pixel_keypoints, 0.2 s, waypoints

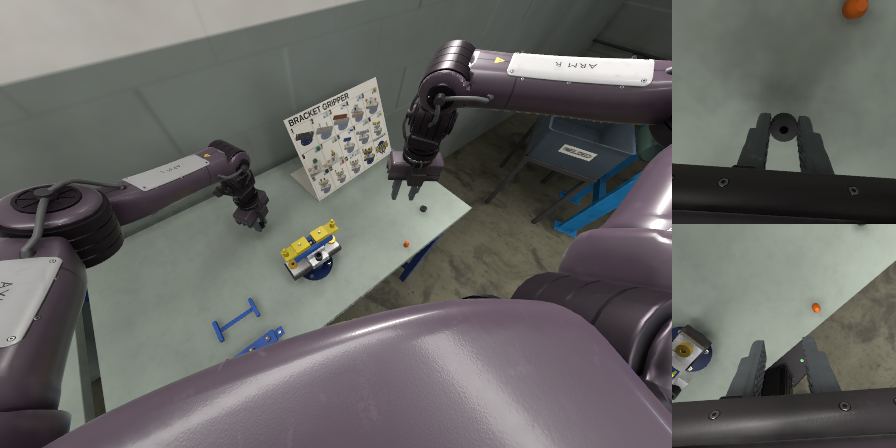R 174 -76 580, 0 55 84, 100 4 -2, 33. L -252 2 750, 0 53 85, 33 -80 50, 24. Base. Camera 678, 0 -54 -84

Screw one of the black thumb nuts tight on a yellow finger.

R580400499 L415463443428494444426502458 B500500500
